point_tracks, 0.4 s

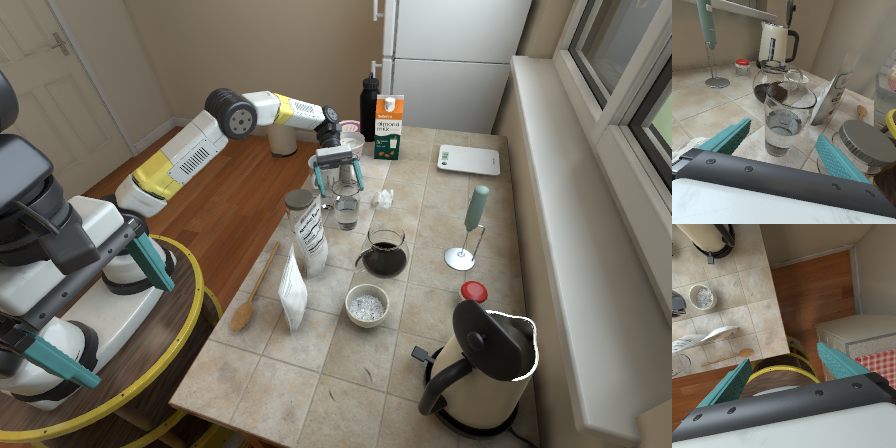R -239 114 372, 5 72 70, -30 68 -67, 110. L 19 -107 1012, 22 92 -32, -97 19 -12, 110. Camera 733, -5 -71 -70
0: (58.1, 255.0, 0.288)
1: (162.7, 278.0, 0.416)
2: (78.2, 380.0, 0.328)
10: (332.9, 155.5, 1.050)
11: (320.7, 192.3, 1.004)
12: (361.4, 185.0, 1.019)

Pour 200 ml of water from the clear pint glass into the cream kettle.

0: (57.9, 255.0, 0.288)
1: (162.6, 277.9, 0.416)
2: (78.3, 379.8, 0.328)
10: (336.9, 171.2, 1.031)
11: (324.6, 209.5, 0.986)
12: (366.0, 201.8, 1.001)
